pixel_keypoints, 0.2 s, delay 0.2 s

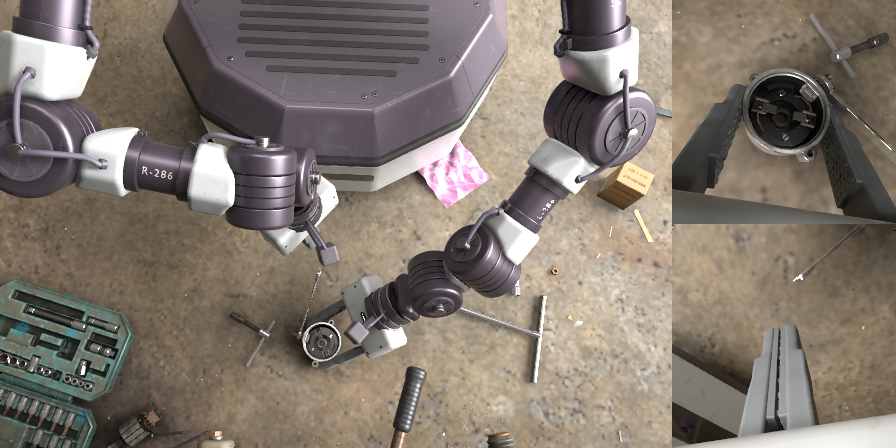R -37 29 885, 12 39 91, -68 71 -21, 0. L -25 190 908, -71 47 52, -38 -88 28, 59. Camera 943, 0 -30 -95

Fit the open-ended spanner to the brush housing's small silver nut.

R463480503480520503471534503 L539634502476647501492708503
